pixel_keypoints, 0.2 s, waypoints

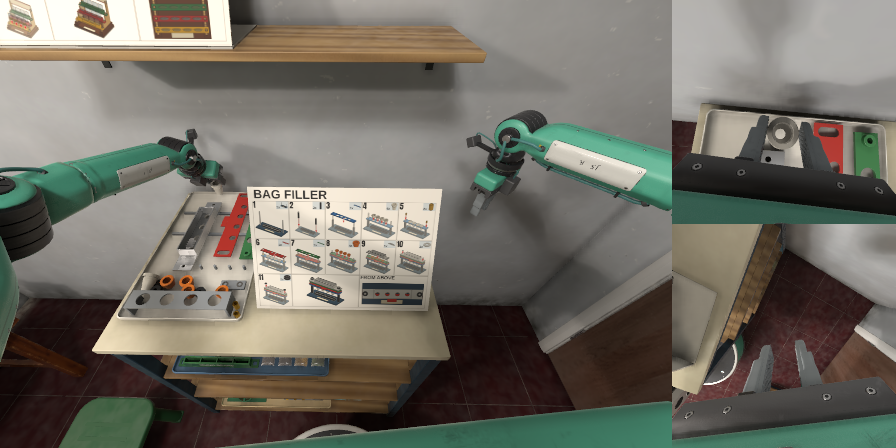R 370 -42 693, 0 69 73, 80 -44 41, 27. L -398 -143 891, 3 18 98, 100 7 -5, 37. Base. Camera 629, 0 -69 -72

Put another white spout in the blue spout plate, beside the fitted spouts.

R662416500 L377395435406431429394424443 B500499500
